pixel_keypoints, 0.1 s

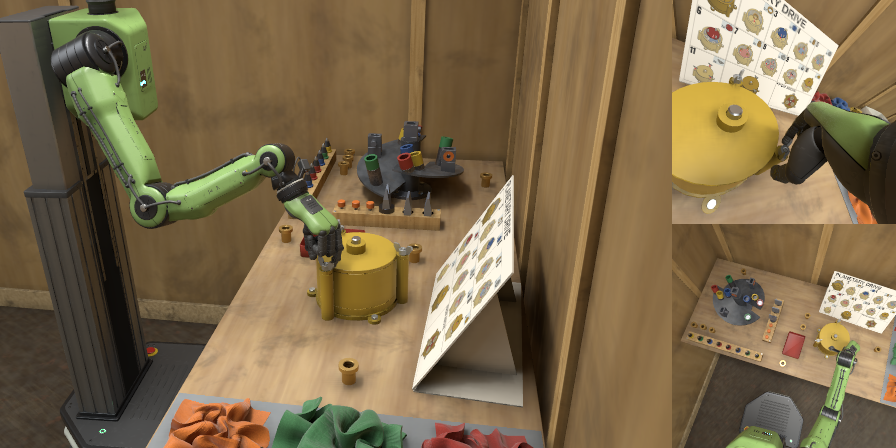R -27 69 1335, 3 90 44, 77 26 -59, 23, tips 15 21 124, 15 74 125, 7 43 74, -10 40 66. Base. Camera 782, -2 -90 -44

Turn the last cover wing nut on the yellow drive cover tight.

R482472496475546498493557495t500500500i499502500m500500500r500500500 B500500500
